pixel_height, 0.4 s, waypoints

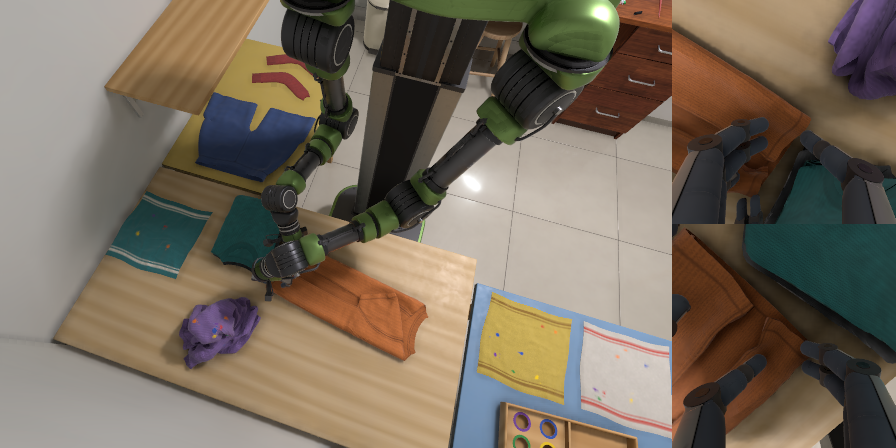R -116 1044 371, -1 100 0, -38 0 92, 37, tips 0 -28 146, 12 26 147, -12 27 146. L -173 1027 262, 0 100 0, -100 0 2, 34, tips 0 26 145, 12 -25 147, -12 -25 147. Base. Camera 1081, 1 91 40, 100 -1 0

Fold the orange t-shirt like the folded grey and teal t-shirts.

R295249029500500500499i500500500m500500500 L275282028500500500500t500500500i500500500m500500500 B500500500
